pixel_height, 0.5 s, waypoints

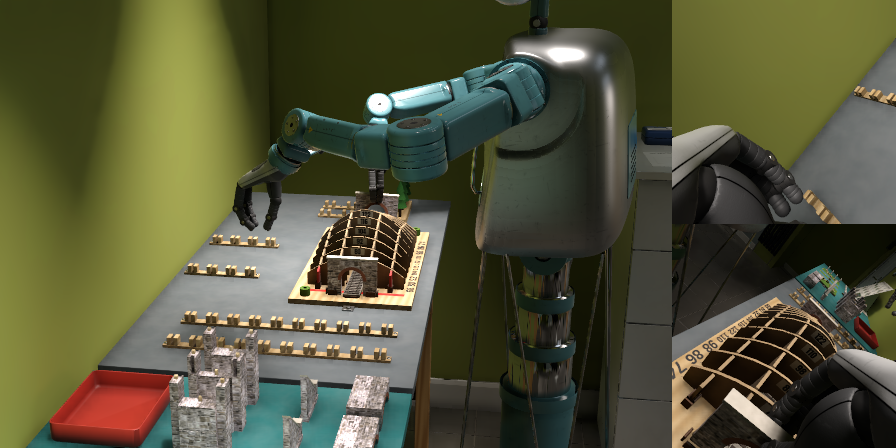R 99 717 2400, -1 100 -3, -16 -4 -99, 5, tips 15 35 124, 23 55 126, 7 55 125. L -149 614 1880, 0 100 0, 94 0 -35, 14, tips 15 -32 124, 24 -62 125, 7 -61 126. Base. Camera 817, 0 31 95, 100 0 0

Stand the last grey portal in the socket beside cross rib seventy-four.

R375200088499502495495t502516494i498491497m499492496 L259222202500500500501t500500500i500500500m500500500 B500500500
